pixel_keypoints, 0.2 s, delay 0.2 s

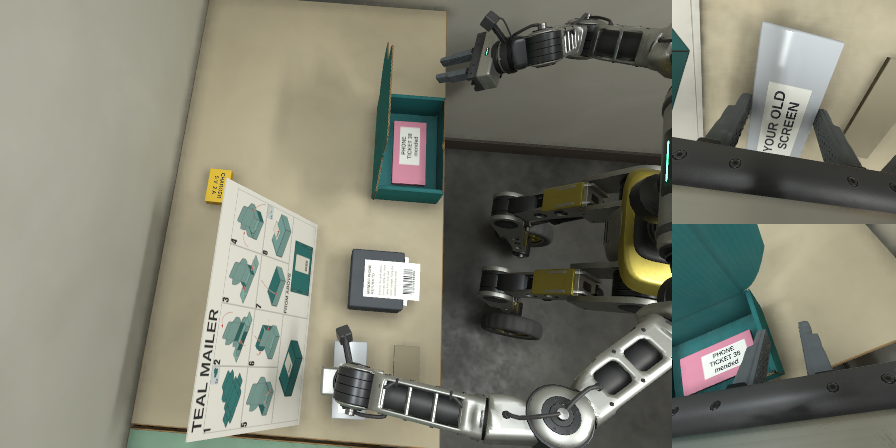R 237 -336 1004, -73 -3 68, 28 -92 26, 32. L 27 311 925, -1 27 96, 100 6 0, 68. Base. Camera 1011, 1 -27 -96

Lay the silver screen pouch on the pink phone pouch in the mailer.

R660251500 L517739419535734429492731429 B500500500
